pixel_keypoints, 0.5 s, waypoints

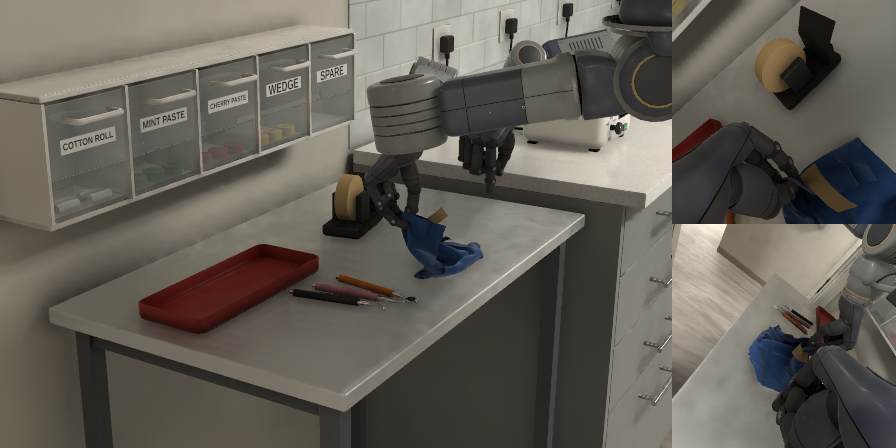R 263 -66 1780, -8 98 20, -60 12 -79, 0, tips 21 45 80, 17 47 124, 6 43 74, -10 40 66, -22 38 60. L 111 -5 1677, 26 95 15, 83 -14 -55, 0, tips 17 -41 123, 24 -53 125, 4 -43 124, -10 -43 56, -22 -42 51. Base. Camera 1443, -1 -95 -31

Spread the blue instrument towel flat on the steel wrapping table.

R658338500t501500500i499501501m500500500r500500500l500500500 L513411525547507515539513515t500489496i498506497m501505497r501501501l501500500 B500500500
